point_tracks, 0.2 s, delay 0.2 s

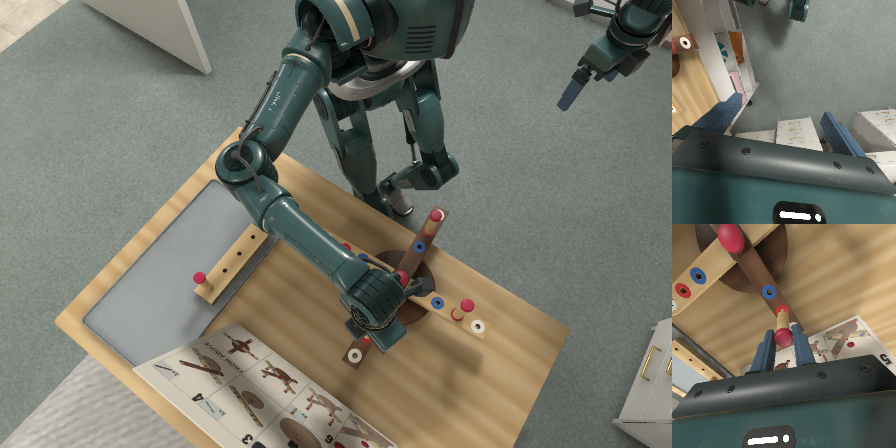R 60 184 781, 3 41 91, 62 71 -34, 23. L 470 -253 817, 2 40 91, 83 -52 21, 110. Base. Camera 965, -2 -40 -91
0: (372.1, 310.9, 0.672)
1: (361.0, 316.7, 0.789)
2: (376.7, 335.9, 0.774)
10: (624.7, 36.3, 0.708)
11: (611.0, 71.9, 0.831)
12: (561.9, 103.5, 0.804)
base: (0.000, 0.000, 0.000)

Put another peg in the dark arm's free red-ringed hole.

0: (371.0, 311.5, 0.676)
1: (361.6, 319.0, 0.791)
2: (374.3, 334.7, 0.779)
10: (624.8, 36.3, 0.708)
11: (611.1, 71.8, 0.831)
12: (562.0, 103.4, 0.804)
